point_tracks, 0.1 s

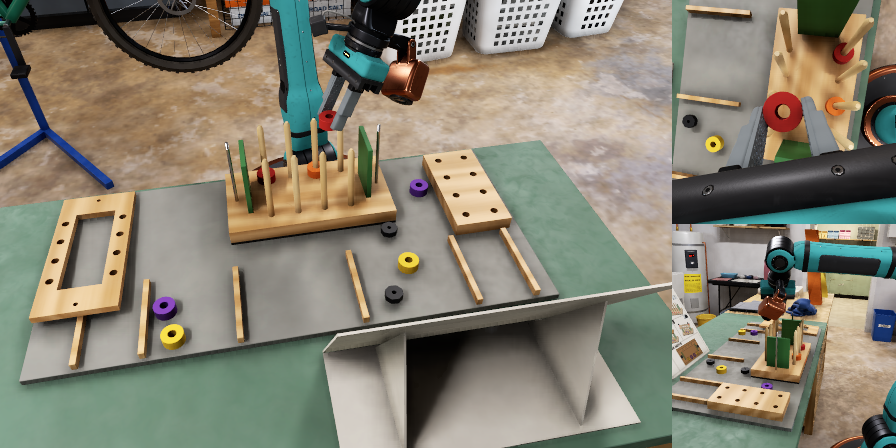R -7 -180 936, -40 80 46, -50 -60 62, 34. Camera 749, -1 -72 -70
0: (360.7, 48.7, 0.882)
1: (339.1, 123.7, 0.919)
2: (323.1, 108.1, 0.953)

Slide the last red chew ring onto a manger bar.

0: (352.6, 35.4, 0.939)
1: (343.7, 107.5, 0.974)
2: (333.3, 104.8, 0.980)
